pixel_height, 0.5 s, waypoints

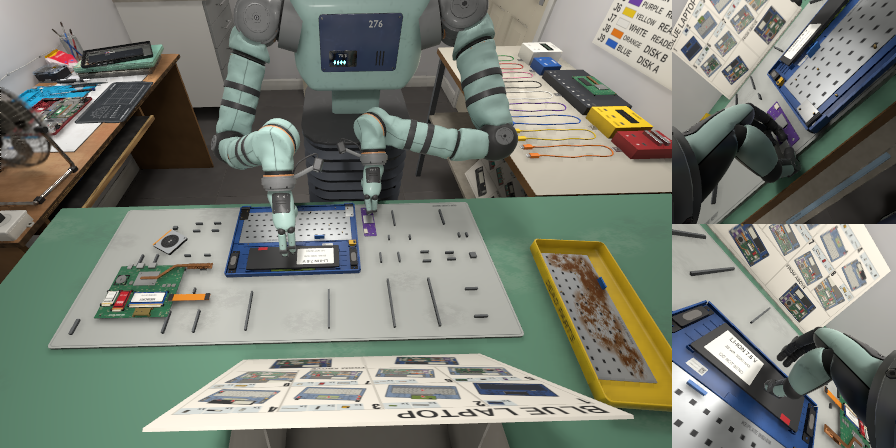R -101 511 424, 0 100 0, 3 0 -100, 31, tips 13 17 105, 18 61 105, 4 62 106. L 74 575 583, 0 100 0, -5 0 100, 5, tips 14 -26 91, 15 -49 92, 5 -37 62. Base. Camera 581, -1 73 68, 100 1 0

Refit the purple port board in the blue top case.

Rt500499500i500501500m500500500 L367208005500500500495t501494497i501507497m500500495
